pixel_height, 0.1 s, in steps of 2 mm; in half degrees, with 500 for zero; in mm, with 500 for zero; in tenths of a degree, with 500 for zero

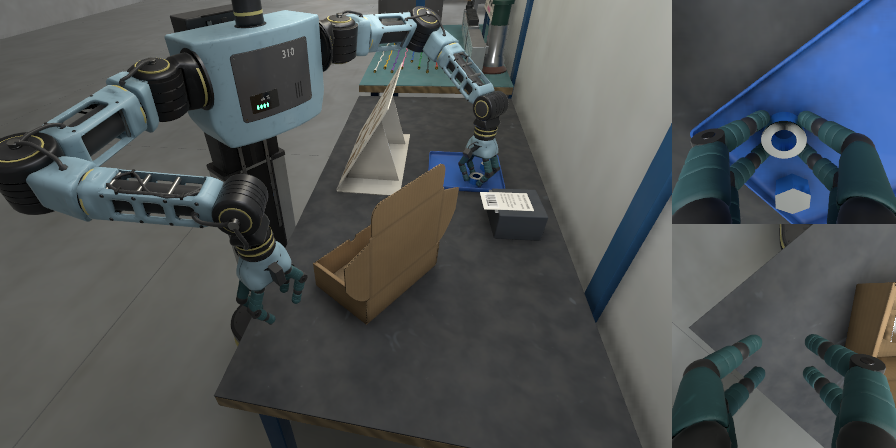R -136 516 443, 6 100 6, 74 -9 67, 40, tips 19 -28 131, 19 28 131, -19 28 131, -19 -28 131. L 388 616 983, 0 100 0, -67 0 74, 26, tips 18 21 131, 19 -21 131, -19 -20 131, -19 20 131. Base. Camera 1435, -4 62 79, 100 6 0

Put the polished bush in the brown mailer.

R276300460500500500499t500500500i500500500m500500500r500500500 L475176409500500500483t500491497i500516494m500516494r500484494 B500500500
